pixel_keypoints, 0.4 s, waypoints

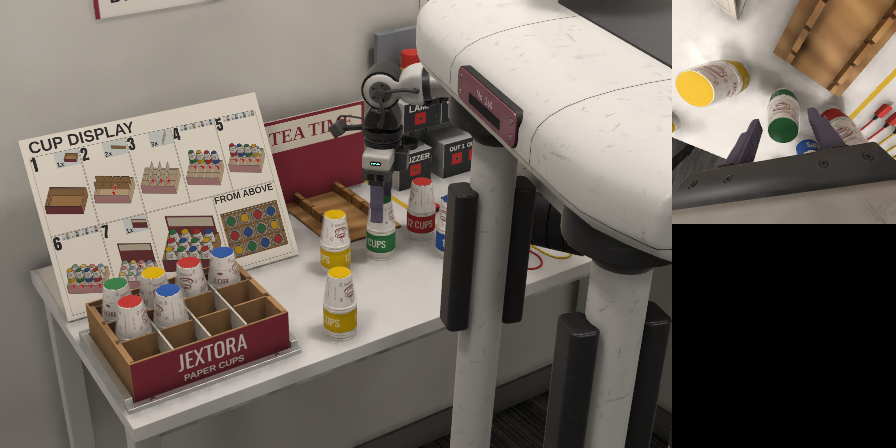R 79 -31 1711, 0 88 47, 24 -46 86, 64. Base. Camera 869, -1 -88 -47

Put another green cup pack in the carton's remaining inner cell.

R545378500540484506547461494 B500500500
